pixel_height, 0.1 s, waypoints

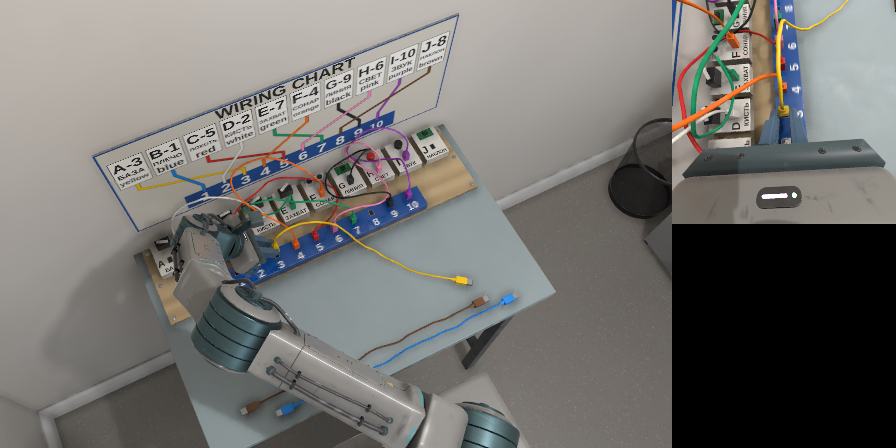R -126 1279 557, 53 80 26, 45 0 -90, 14. Base. Camera 1358, 1 90 43, 100 -1 0

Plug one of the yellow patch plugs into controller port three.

R269249071500499501486 B500500500
